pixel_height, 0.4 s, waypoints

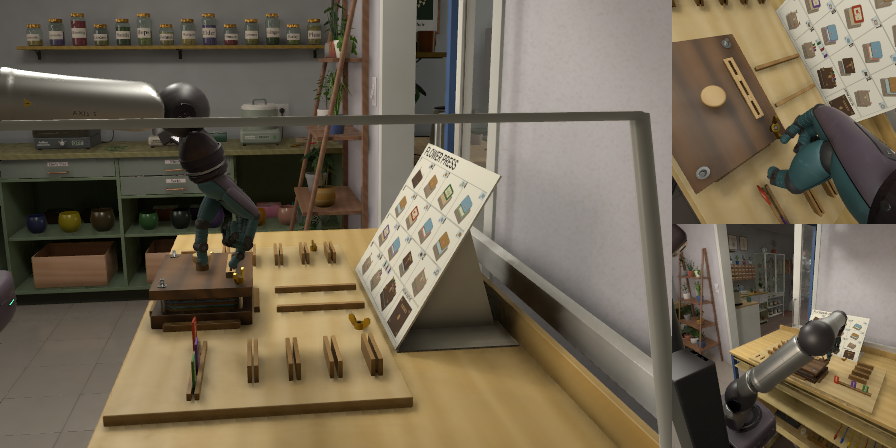R -181 296 1040, -23 96 -15, 79 27 54, 22, tips 15 21 124, 15 72 125, 6 44 74, -10 40 66, -21 39 59. Base. Camera 427, 0 23 97, 100 1 0

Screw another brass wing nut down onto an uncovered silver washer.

R288272108508506487478t502522494i502479494m500500498r500500498l500500500 B500500500
